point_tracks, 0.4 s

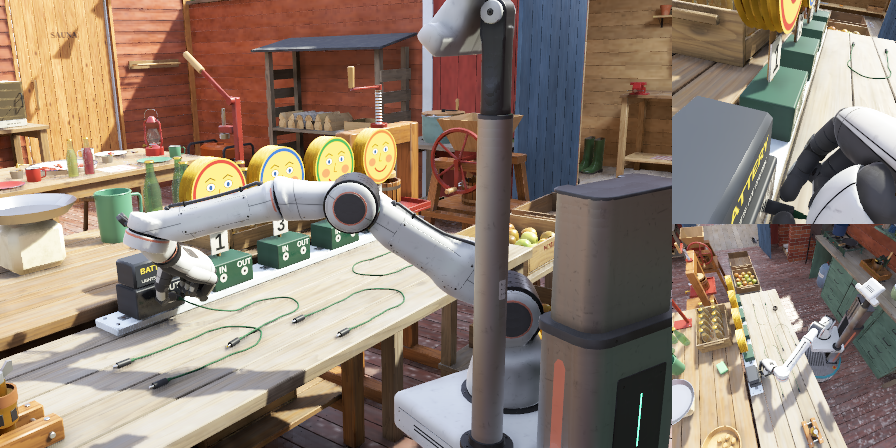R -371 177 1579, -30 78 54, 69 -21 69, 3, tips 22 50 154, 25 84 157, 9 63 90, -14 61 80, -31 59 73. Base. Camera 609, -3 -97 -26
0: (185.9, 260.0, 1.514)
1: (172.3, 300.1, 1.571)
2: (180.6, 297.3, 1.587)
3: (0.022, 0.050, 0.154)
4: (0.025, 0.084, 0.157)
5: (0.009, 0.063, 0.090)
6: (-0.014, 0.061, 0.080)
7: (-0.031, 0.059, 0.073)
base: (0.000, 0.000, 0.000)

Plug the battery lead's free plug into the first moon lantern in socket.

0: (194.6, 254.5, 1.495)
1: (175.9, 297.3, 1.541)
2: (189.8, 292.1, 1.571)
3: (0.024, 0.038, 0.155)
4: (0.024, 0.096, 0.156)
5: (0.009, 0.061, 0.105)
6: (-0.014, 0.056, 0.090)
7: (-0.029, 0.054, 0.081)
